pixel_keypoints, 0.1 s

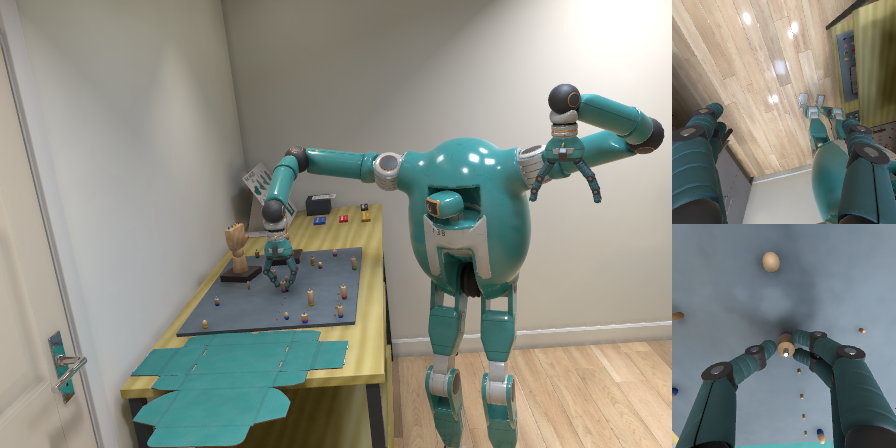R -171 187 1953, 9 96 27, 98 -5 -17, 17, tips 0 -17 145, 12 16 146, -12 17 146. L 562 -69 1503, 10 96 26, -90 -2 44, 126, tips 0 75 145, 12 -74 147, -12 -74 147. Base. Camera 1560, -11 -96 -26

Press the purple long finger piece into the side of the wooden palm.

R441532500441586500450585500t500504500i500496500m500495500 B500500500
